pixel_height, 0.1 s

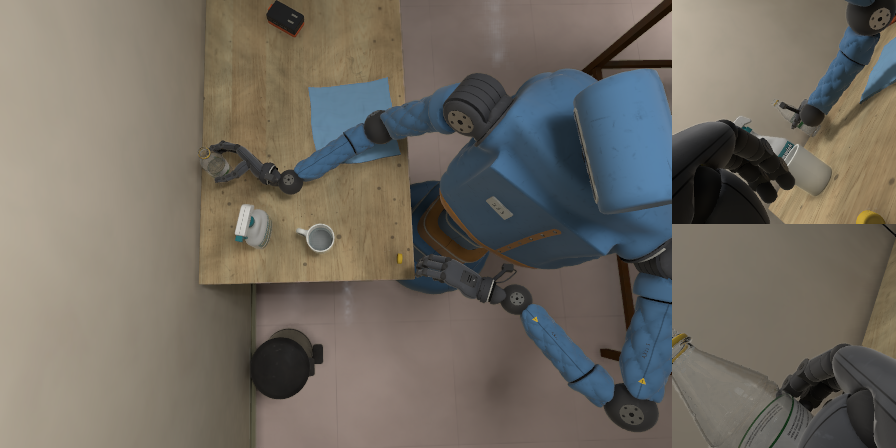R -329 1113 342, -96 7 -27, -27 -2 96, 70, tips 17 4 124, 28 90 125, 6 89 125, -16 89 121. L 271 1079 37, -57 82 2, 70 50 -51, 49, tips 17 -14 124, 27 -80 125, 6 -80 125, -16 -80 121. Camera 1206, 1 99 15, 100 -1 0

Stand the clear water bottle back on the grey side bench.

R220162095500500500523t500486499i501513499m500515500r499513500 L429270127500500500501t500500500i500500500r500500500
